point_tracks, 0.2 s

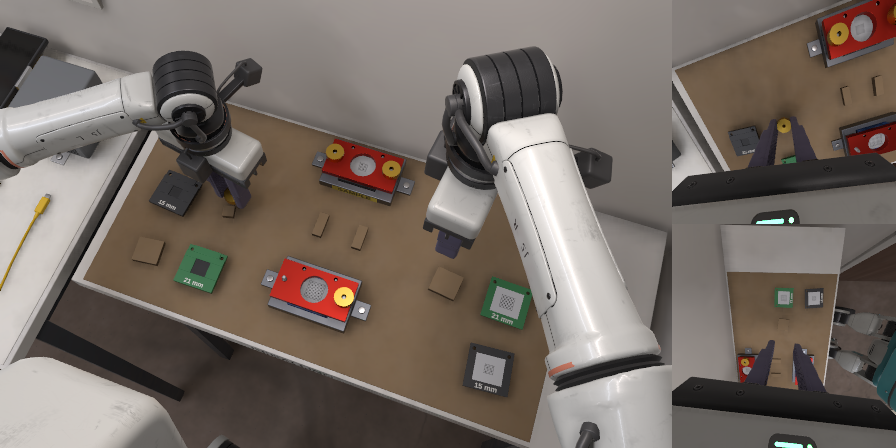R 133 7 692, 4 39 92, -46 82 -33, 35. L -148 -45 896, 4 38 93, 86 46 -22, 24. Camera 844, -4 -38 -92
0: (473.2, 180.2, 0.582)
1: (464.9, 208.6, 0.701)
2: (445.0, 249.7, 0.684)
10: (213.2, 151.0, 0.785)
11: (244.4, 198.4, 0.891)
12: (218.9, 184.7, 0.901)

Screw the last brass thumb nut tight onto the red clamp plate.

0: (473.2, 180.2, 0.582)
1: (464.9, 208.6, 0.701)
2: (445.1, 249.8, 0.684)
10: (220.8, 159.2, 0.755)
11: (250.4, 205.1, 0.862)
12: (226.9, 196.4, 0.869)
